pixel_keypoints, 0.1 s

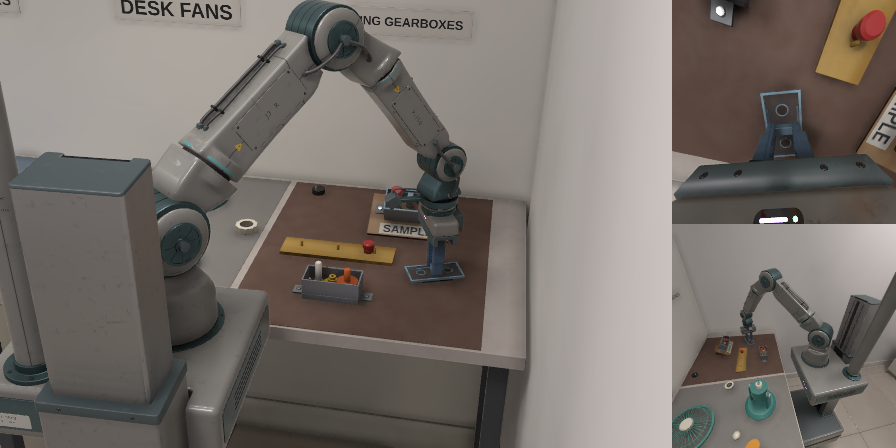R 190 78 1591, 0 87 48, -17 -48 86, 23. Base. Camera 856, 0 -88 -48

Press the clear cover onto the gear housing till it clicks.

R600469496597556502595548490 B500500500
